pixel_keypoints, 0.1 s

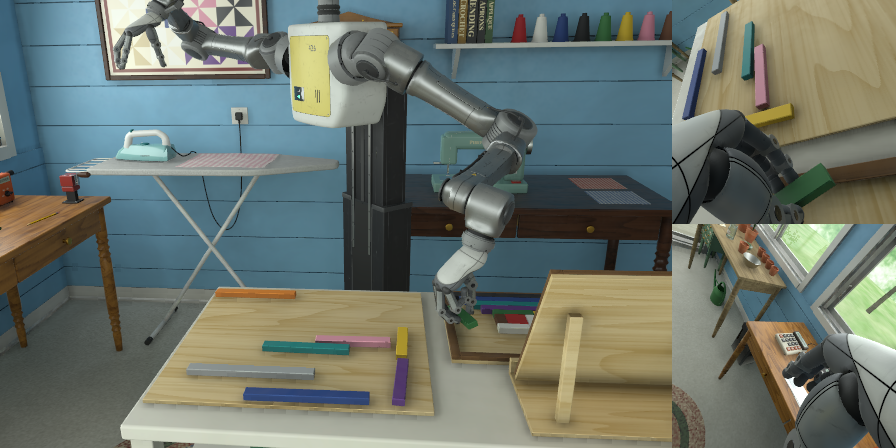R -570 -473 1652, 1 95 31, -84 18 -51, 104, tips 9 -10 133, 25 112 135, 7 113 135, -11 113 131. L 261 183 1165, 30 88 38, 91 -38 17, 19, tips 16 -33 135, 26 -68 135, 7 -68 135, -11 -45 66. Base. Camera 604, -2 -95 -31

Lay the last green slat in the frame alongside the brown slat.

R303196500 L621553523640622515630629521t499495499i500502499m500502499r500500501 B500500500
